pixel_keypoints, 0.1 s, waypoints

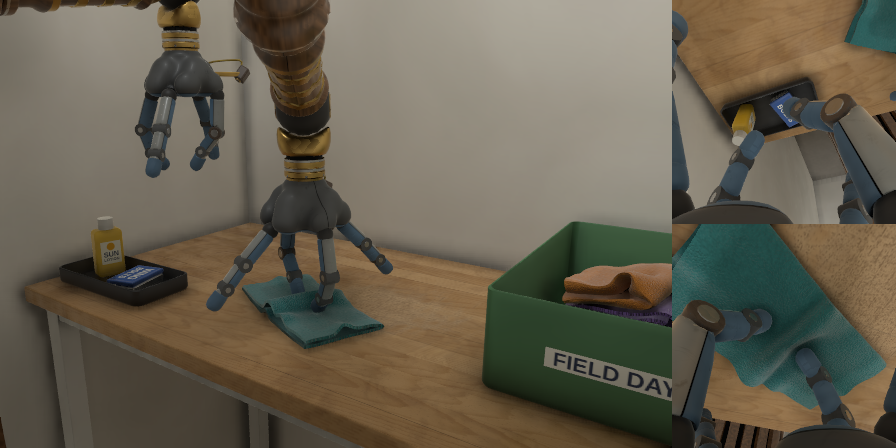R -44 107 861, 1 97 24, 51 21 -84, 43, tips 0 -30 179, 146 0 157, 0 32 179, -146 0 158. L -252 -109 963, 0 97 24, 99 4 -16, 38, tips 0 12 179, 116 0 177, 0 -45 178, -129 0 171. Base. Camera 339, 0 -97 -25

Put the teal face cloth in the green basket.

R469490499463596497479613503t500504500i500500500m500497500r500500500 L348297500367404501338403499t500500500i500500500m500500500r500500500 B500500500
